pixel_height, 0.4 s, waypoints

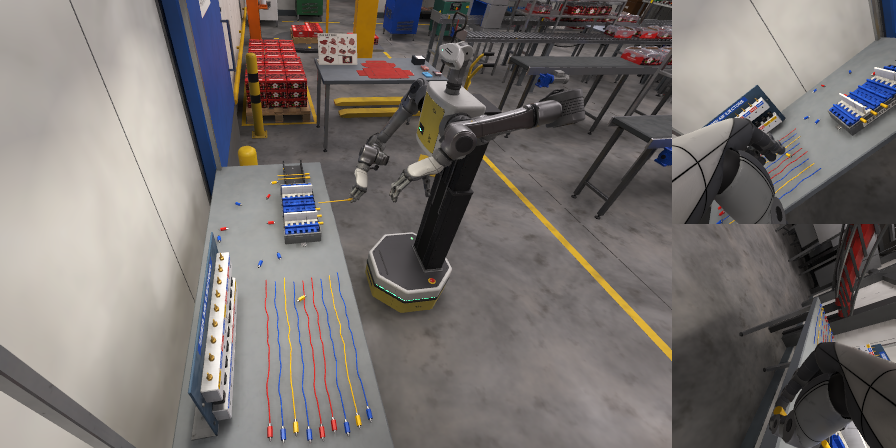R 133 1004 1283, -48 87 -9, 17 -1 -99, 0, tips 17 39 133, 18 62 135, 7 48 74, -11 38 68. L 288 662 888, 0 100 0, 99 0 16, 104, tips 9 10 133, 25 -112 135, 6 -113 135, -11 -113 131. Base. Camera 1066, 4 68 74, 100 -5 0

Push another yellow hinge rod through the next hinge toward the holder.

R349198059501502503500t501515494i502485494m500500501r500500500 L409193403500500500500 B500501500
